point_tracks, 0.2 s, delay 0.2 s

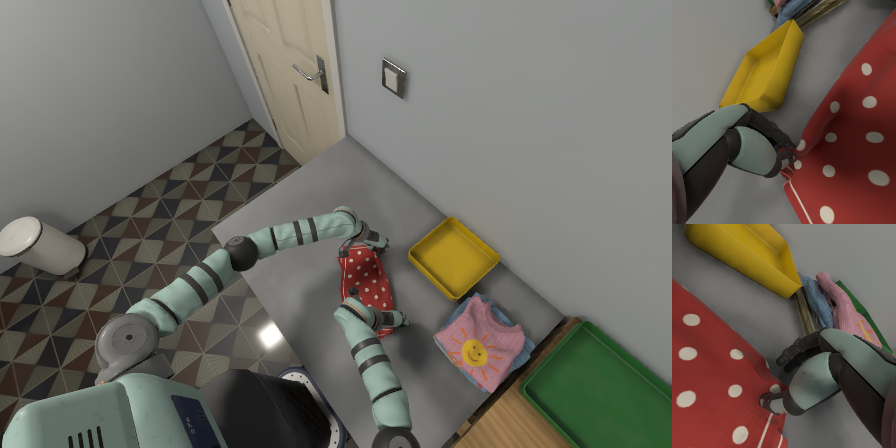R 161 286 925, 14 46 88, 99 -9 -11, 38, tips 12 14 104, 18 64 105, 3 64 105. L 134 88 1033, 11 47 88, -99 1 12, 0, tips 11 -38 102, 17 -46 105, 3 -45 104. Base. Camera 983, -11 -47 -88
0: (390.9, 312.4, 0.820)
1: (380.4, 321.9, 0.928)
2: (400.4, 320.9, 0.921)
3: (0.012, 0.014, 0.104)
4: (0.018, 0.064, 0.105)
5: (0.003, 0.064, 0.105)
10: (376.5, 233.9, 0.928)
11: (373.2, 250.2, 1.034)
12: (379.4, 250.2, 1.032)
13: (0.011, -0.038, 0.102)
14: (0.017, -0.046, 0.105)
15: (0.003, -0.045, 0.104)
base: (0.000, 0.000, 0.000)

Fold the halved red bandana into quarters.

0: (396.7, 312.3, 0.818)
1: (385.3, 321.9, 0.926)
2: (405.5, 320.9, 0.920)
3: (0.013, 0.014, 0.104)
5: (0.003, 0.065, 0.105)
10: (376.5, 233.9, 0.928)
11: (373.1, 250.2, 1.034)
12: (379.4, 250.2, 1.032)
13: (0.015, -0.057, 0.092)
14: (0.017, -0.029, 0.097)
15: (0.004, -0.039, 0.101)
